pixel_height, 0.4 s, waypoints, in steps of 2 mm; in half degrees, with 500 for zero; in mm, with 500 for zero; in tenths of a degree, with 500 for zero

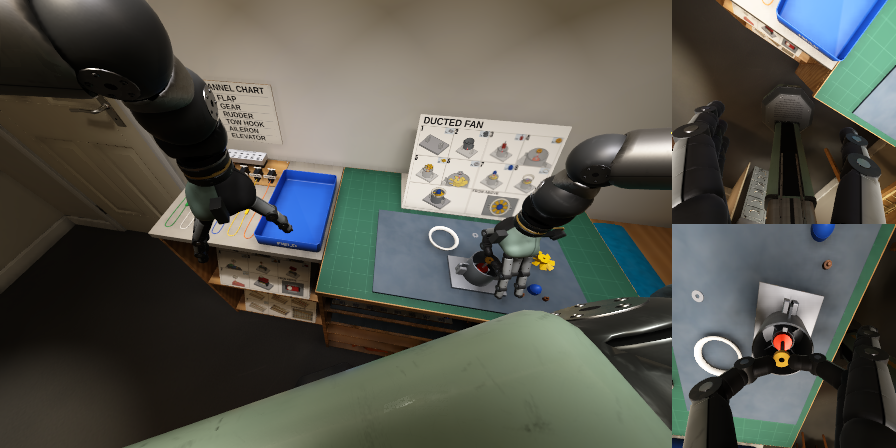R 390 524 286, 0 100 0, 11 0 -99, 12, tips 0 -18 129, 23 87 141, 0 12 131, -23 83 143. L -166 349 243, 0 100 0, 96 0 28, 126, tips 0 76 145, 23 -74 147, 0 -74 147, -23 -74 147. Base. Camera 1470, 0 79 61, 100 0 0

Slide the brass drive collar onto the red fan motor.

R489261470500500500488t500506497i500502499m500491495r500500500 L244235560500500500500 B500500500
